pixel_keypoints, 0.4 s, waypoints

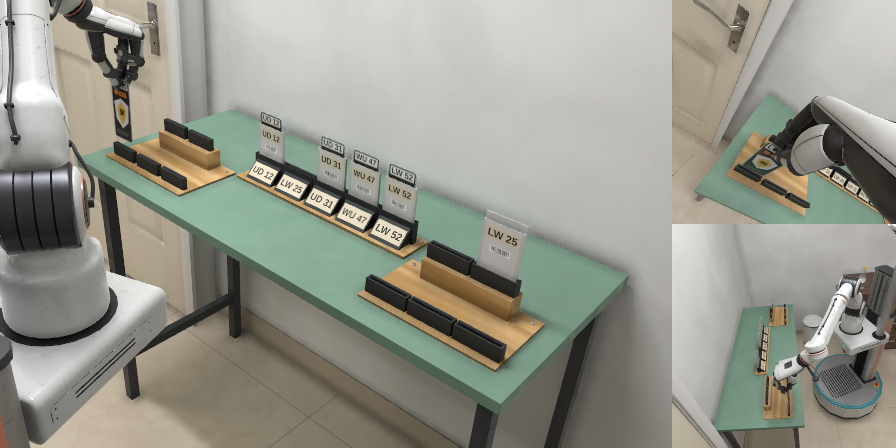R -504 -337 1654, 0 84 55, 66 -41 63, 0, tips 21 58 176, 33 73 178, 10 74 177, -13 57 89, -29 54 77. Base. Camera 770, 5 -86 -50

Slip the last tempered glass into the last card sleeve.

R322202440325284442333280442t505538482i495480491m497484491r500500501l501500500 B500500500
